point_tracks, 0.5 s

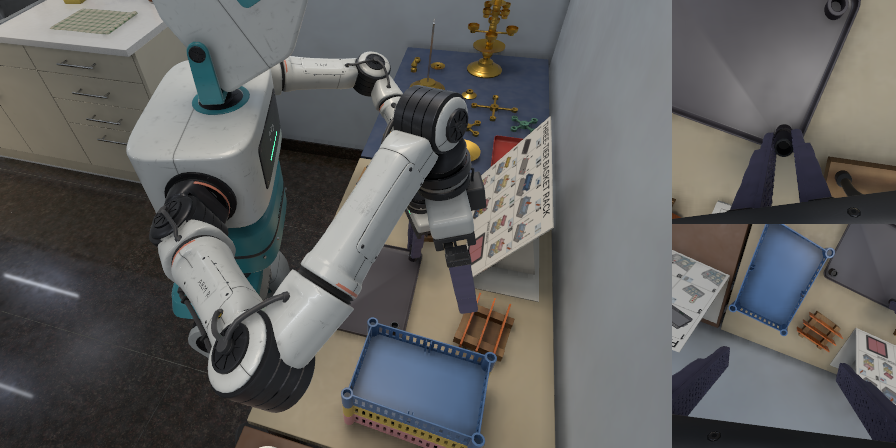R 179 58 643, 31 65 70, 3 -74 68, 128. L 209 68 1189, 5 68 73, -21 -70 68, 19. Base. Camera 969, -5 -68 -73
0: (447.0, 207.1, 0.560)
1: (467.1, 306.9, 0.593)
2: (450.6, 225.0, 0.693)
10: (416.8, 217.4, 1.102)
11: (410.6, 243.1, 1.203)
12: (415.5, 254.0, 1.176)
base: (0.000, 0.000, 0.000)

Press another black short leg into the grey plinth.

0: (447.2, 206.7, 0.560)
1: (467.3, 306.5, 0.593)
2: (450.7, 224.7, 0.693)
10: (415.7, 222.9, 1.119)
11: (410.8, 250.3, 1.213)
12: (413.3, 256.0, 1.199)
